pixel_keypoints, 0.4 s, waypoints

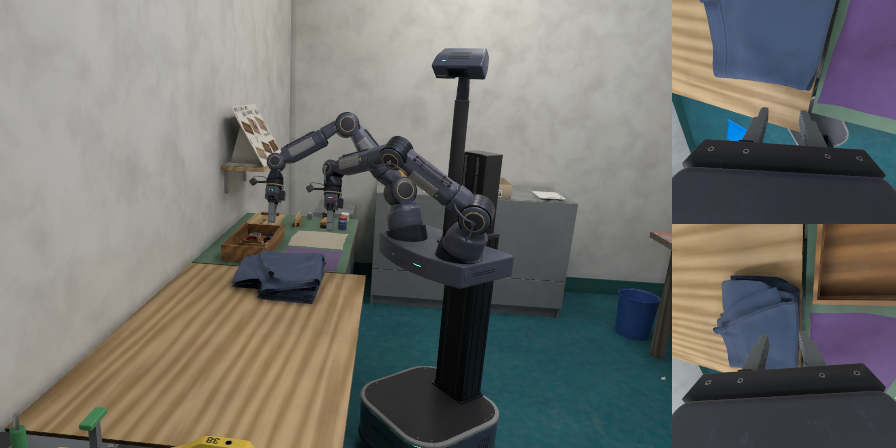R -249 -18 2004, -7 99 -9, 5 9 100, 44. L -24 14 1952, -7 99 -9, 5 9 99, 44. Base. Camera 716, 4 -96 -26

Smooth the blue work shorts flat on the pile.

R435448496431492499434495493 L492458482490507486484504481 B500500500
